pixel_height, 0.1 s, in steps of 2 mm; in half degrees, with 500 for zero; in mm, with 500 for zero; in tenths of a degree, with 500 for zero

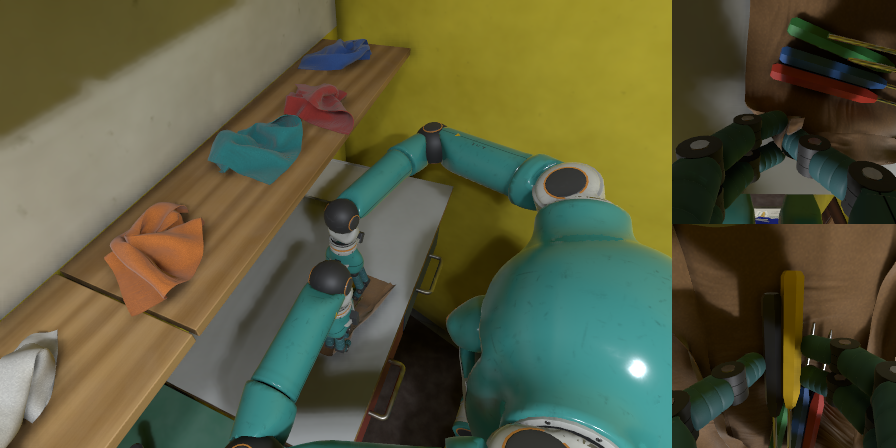R -35 802 564, -2 100 -7, 89 -2 -46, 22, tips 0 -21 145, 12 18 146, -12 17 146. L -43 786 429, 3 100 9, 37 -9 92, 0, tips 0 7 147, 12 -6 148, -12 -6 147. Base. Camera 1659, -5 71 70, 100 7 0

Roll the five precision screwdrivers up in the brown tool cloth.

R347291428500503500485t500505499i500497499m500496499 L342337436t500490496i500510496m500506497 B500500500
